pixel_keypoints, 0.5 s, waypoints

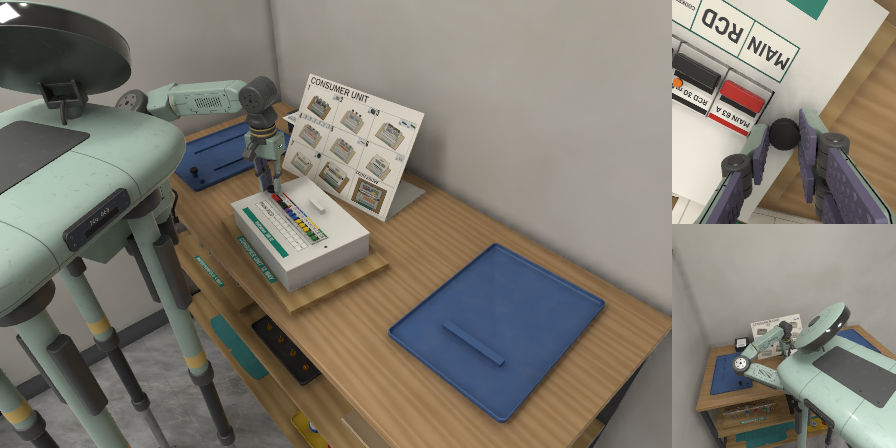R -169 -106 1269, 4 77 63, -89 -26 37, 23. Base. Camera 829, -4 -78 -63

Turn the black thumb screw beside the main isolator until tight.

R429378500446439503424437497 B500500500
